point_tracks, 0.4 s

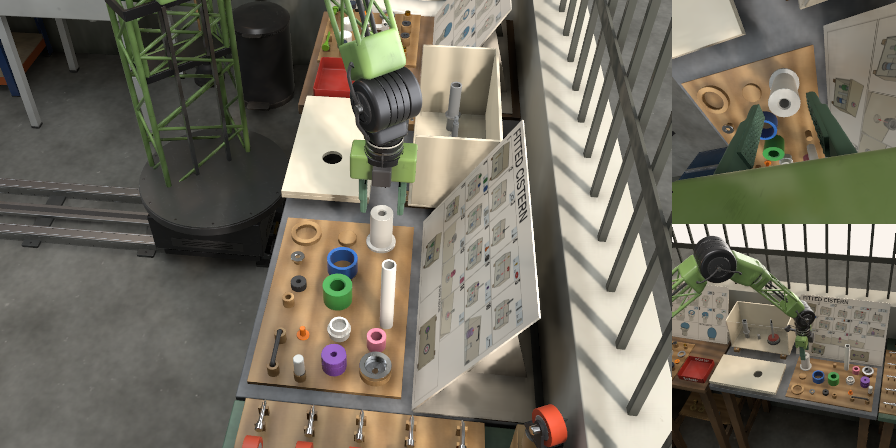R 84 -28 1321, 2 70 71, 99 8 -11, 56. Base. Camera 1819, -2 -70 -71
0: (382.7, 157.0, 1.236)
1: (360.3, 206.1, 1.325)
2: (401.8, 209.3, 1.317)
base: (0.000, 0.000, 0.000)

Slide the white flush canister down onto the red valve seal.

0: (382.3, 173.2, 1.261)
1: (360.4, 220.4, 1.350)
2: (401.1, 223.6, 1.342)
